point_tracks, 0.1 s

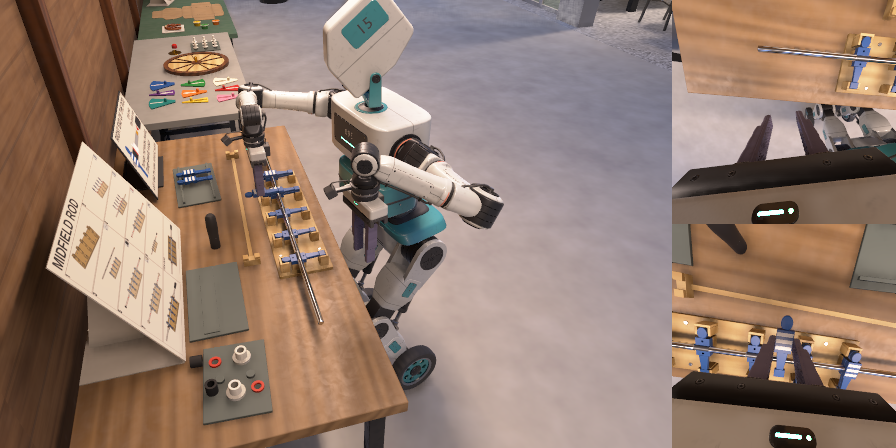R -249 -114 1676, 1 81 59, -28 -57 78, 31. L 70 67 1282, 2 81 59, -48 -51 72, 44. Base. Camera 994, -2 -81 -59
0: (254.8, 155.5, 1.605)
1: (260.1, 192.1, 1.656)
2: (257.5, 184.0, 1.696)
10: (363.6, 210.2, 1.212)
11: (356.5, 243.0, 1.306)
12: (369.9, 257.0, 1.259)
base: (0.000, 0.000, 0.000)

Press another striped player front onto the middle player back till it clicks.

0: (268.1, 159.3, 1.586)
1: (272.1, 193.8, 1.648)
2: (271.0, 190.5, 1.664)
10: (363.7, 210.2, 1.212)
11: (356.6, 242.9, 1.305)
12: (369.9, 257.0, 1.259)
